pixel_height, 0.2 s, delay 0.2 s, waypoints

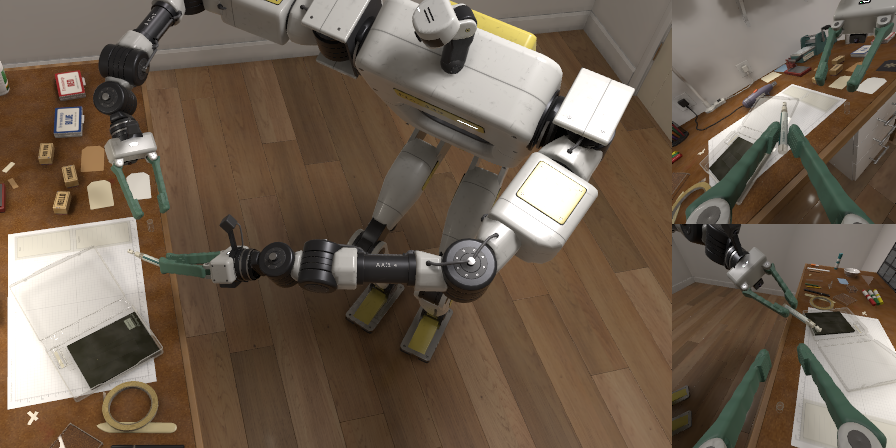R -290 1263 1044, 37 50 -78, -83 -20 -52, 42. L -233 1271 908, -92 33 20, 35 49 80, 11. Camera 1386, 7 77 63, 100 -9 0

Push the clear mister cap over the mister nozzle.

R148200098510528488500 L162269106522476495489
